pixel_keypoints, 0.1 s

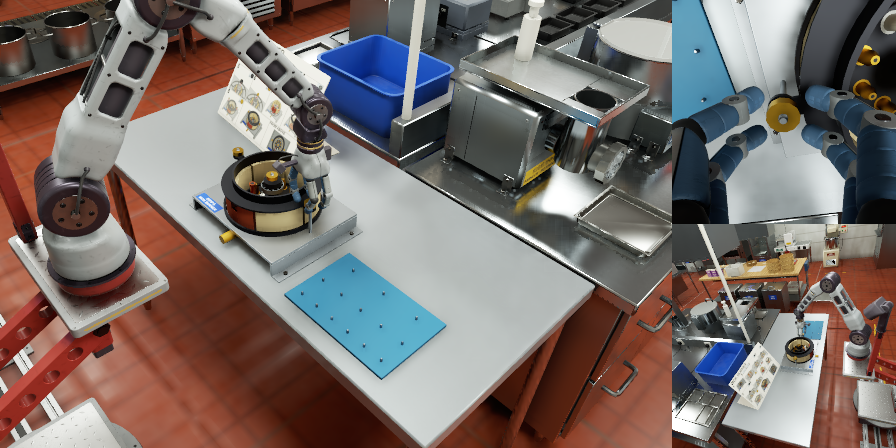R -62 -56 1395, -3 76 65, -54 -56 63, 32, tips 19 -23 146, 18 25 147, -18 23 146, -18 -23 147. Base. Camera 1012, 3 -76 -65

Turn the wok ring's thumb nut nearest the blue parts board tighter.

R473397497478468499468453495t500500500i500499500m500500500r500500499 B500500500
